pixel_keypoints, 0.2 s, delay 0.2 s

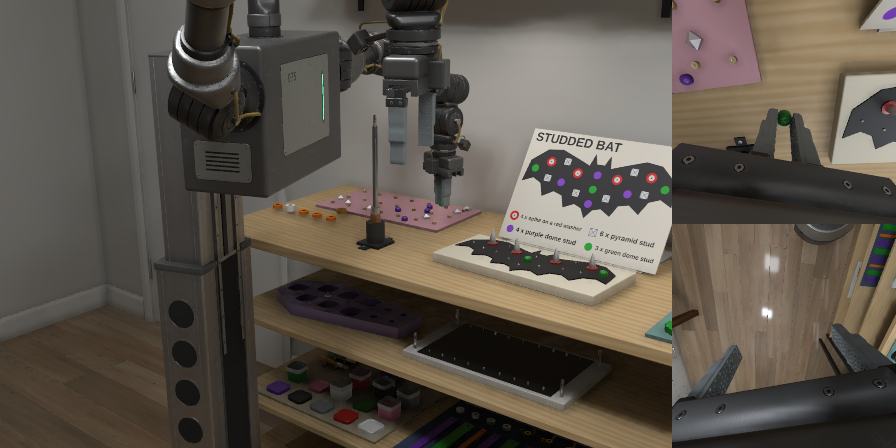R 102 -104 1113, 2 96 29, 38 -28 88, 110. L 272 -60 2150, 2 96 29, 49 25 -84, 17. Base. Camera 679, -2 -96 -29

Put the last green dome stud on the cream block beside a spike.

R576245500560398500589368500 L628406460630479463624476457 B500500500
